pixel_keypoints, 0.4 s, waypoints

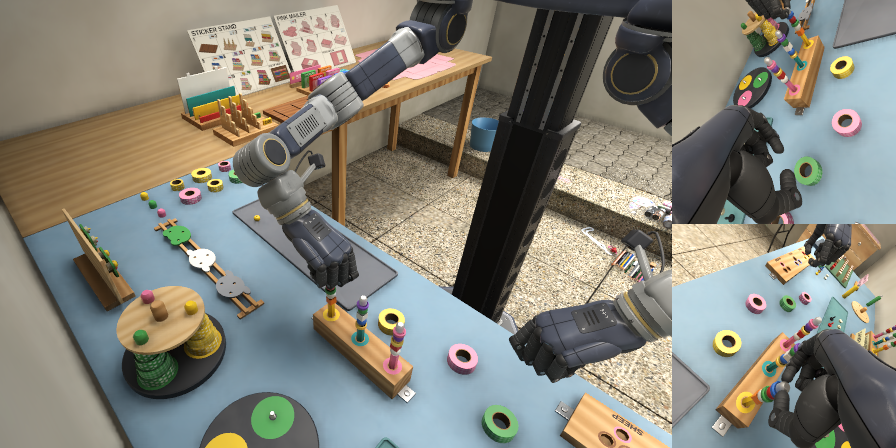R -9 98 688, 2 79 61, 82 34 -46, 3, tips 17 32 106, 18 58 108, 6 43 74, -10 40 66, -21 39 59. L 296 198 562, -3 78 62, 99 9 -7, 11, tips 18 -29 106, 17 -65 108, 7 -44 74, -10 -40 66, -22 -39 60. Base. Camera 1444, 0 -79 -62

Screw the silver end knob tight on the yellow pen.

R492501503491578501496587501t501505498i501496498m500500495r500500495l501500495 L739624500718709499692704500t500500500i501500500m500500500r500500500l500500500 B500500500
